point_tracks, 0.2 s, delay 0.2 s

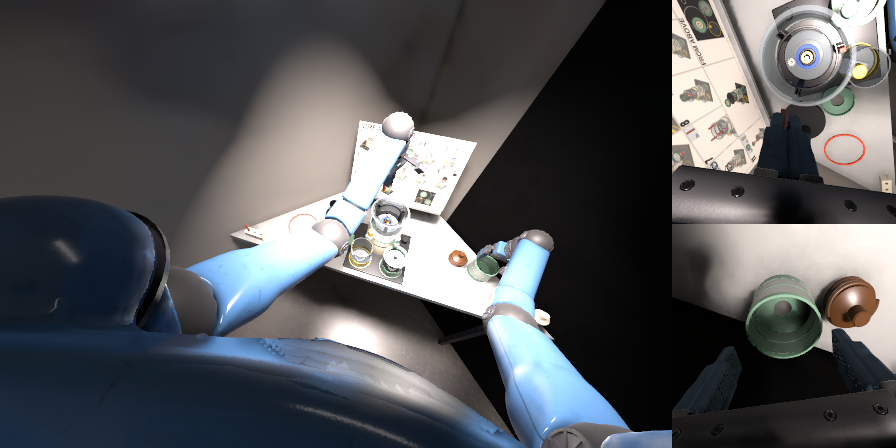R 609 143 862, 10 40 91, -88 -40 27, 94. L 175 -144 755, 10 40 91, -73 65 -21, 5. Base. Camera 1715, 0 -55 -83
0: (512.8, 251.3, 0.752)
1: (509.4, 266.8, 0.846)
2: (477.8, 253.6, 0.877)
10: (391.4, 156.1, 0.646)
11: (384.3, 182.4, 0.752)
12: (389.3, 178.0, 0.757)
base: (0.000, 0.000, 0.000)

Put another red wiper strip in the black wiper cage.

0: (512.7, 251.3, 0.752)
1: (509.3, 266.7, 0.846)
2: (477.7, 253.6, 0.877)
10: (391.9, 165.5, 0.697)
11: (382.7, 192.4, 0.794)
12: (386.4, 189.5, 0.802)
